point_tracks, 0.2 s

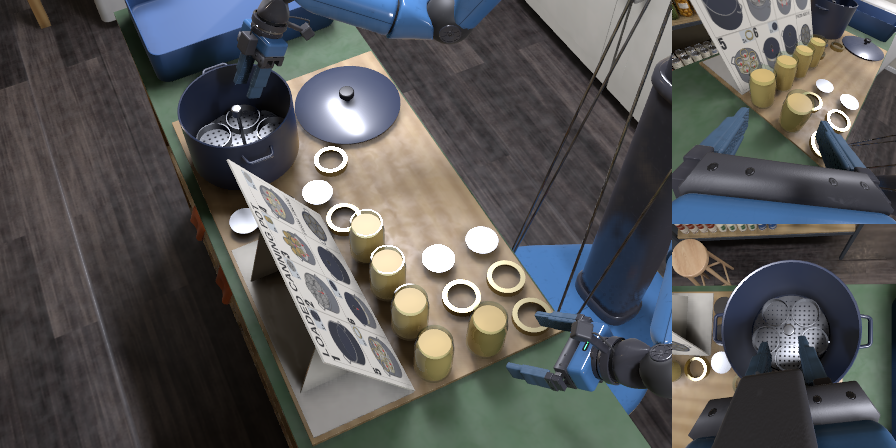R -176 -279 1548, -35 74 58, -57 -66 49, 40. L 311 193 1231, -66 -4 75, 54 -71 44, 94. Base. Camera 1288, -6 -57 -82
0: (265.0, 31.1, 1.479)
1: (254.9, 92.5, 1.533)
2: (239.4, 75.4, 1.563)
10: (599.0, 356.8, 1.142)
11: (545.1, 316.5, 1.257)
12: (514.2, 372.5, 1.206)
base: (0.000, 0.000, 0.000)

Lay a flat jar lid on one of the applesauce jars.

0: (277.7, 40.8, 1.462)
1: (276.1, 107.9, 1.512)
2: (247.0, 80.3, 1.556)
10: (586.8, 373.4, 1.178)
11: (540.9, 324.6, 1.287)
12: (504.1, 370.3, 1.248)
